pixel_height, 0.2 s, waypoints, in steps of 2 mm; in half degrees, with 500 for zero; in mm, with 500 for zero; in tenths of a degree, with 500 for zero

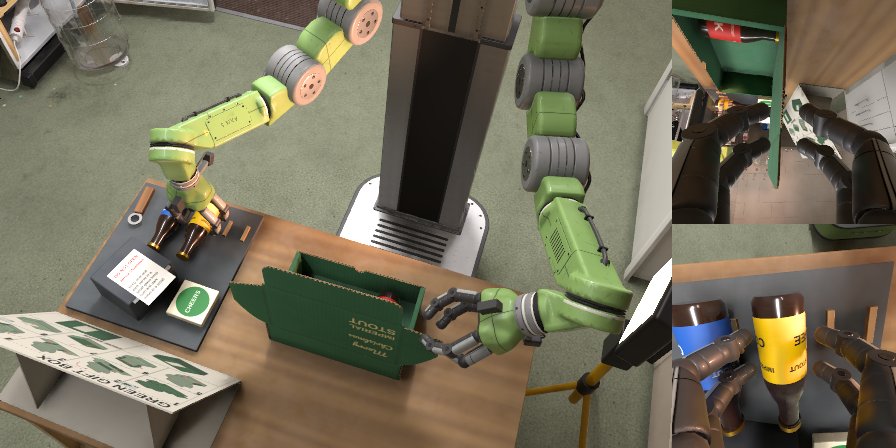R -298 1103 760, 2 100 5, 92 0 -39, 55, tips 18 -36 146, 18 36 146, -18 36 147, -18 -36 147. L 154 900 404, -73 67 14, -18 1 -98, 25, tips 19 21 146, 18 -21 146, -18 -21 147, -18 21 147. Base. Camera 1910, 0 83 56, 100 1 0

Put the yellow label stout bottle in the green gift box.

R202219400500500501501t500500500i500500500m500500500r500499500 L436330505500500500501t500500500i500500500m500501499 B500500500
